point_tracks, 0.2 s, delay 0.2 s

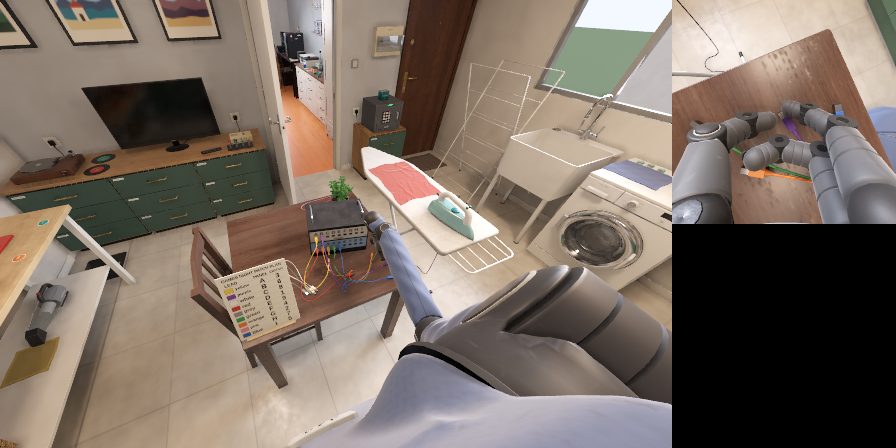R 265 172 1193, 40 73 56, -9 64 -76, 0, tips 0 -20 167, 15 6 175, -15 -25 119. Base. Camera 1737, 0 -72 -69
0: (380.7, 240.8, 1.126)
1: (387.4, 255.6, 1.201)
2: (387.7, 258.6, 1.185)
3: (0.000, -0.020, 0.167)
4: (0.015, 0.006, 0.175)
5: (-0.015, -0.025, 0.119)
base: (0.000, 0.000, 0.000)

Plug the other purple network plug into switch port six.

0: (373.4, 244.4, 1.124)
1: (385.1, 255.5, 1.197)
2: (385.4, 258.8, 1.183)
3: (0.000, -0.020, 0.169)
4: (0.015, 0.006, 0.176)
